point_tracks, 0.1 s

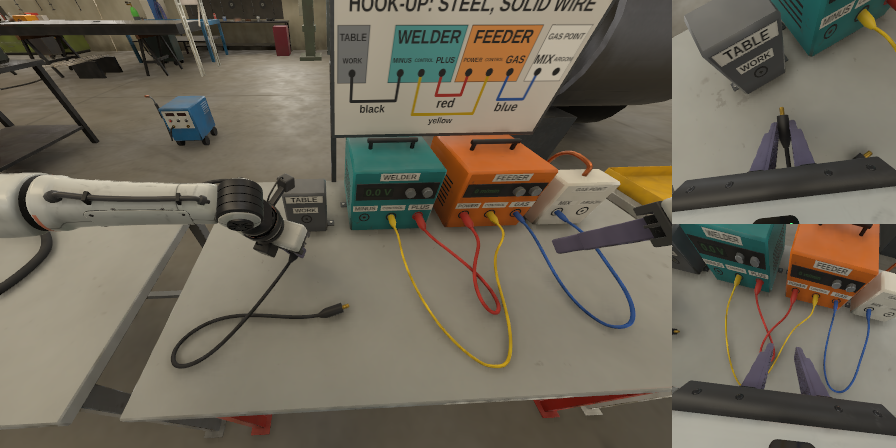R 398 32 369, -7 30 95, 99 -11 10, 39. L -100 67 562, 15 37 92, 93 25 -25, 20. Base. Head 0 45. Camera 513, 0 -71 -70
0: (691.8, 219.9, 0.255)
1: (560.5, 244.5, 0.366)
2: (592.1, 240.3, 0.372)
10: (276.6, 234.3, 0.451)
11: (302.3, 252.0, 0.556)
12: (288.0, 247.5, 0.567)
base: (0.000, 0.000, 0.000)
head: (0.000, 0.779)

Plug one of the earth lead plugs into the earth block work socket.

0: (691.9, 220.2, 0.255)
1: (560.5, 244.6, 0.366)
2: (592.1, 240.5, 0.372)
10: (288.6, 230.8, 0.457)
11: (303.9, 246.2, 0.568)
12: (296.1, 245.5, 0.570)
head: (0.002, 0.778)
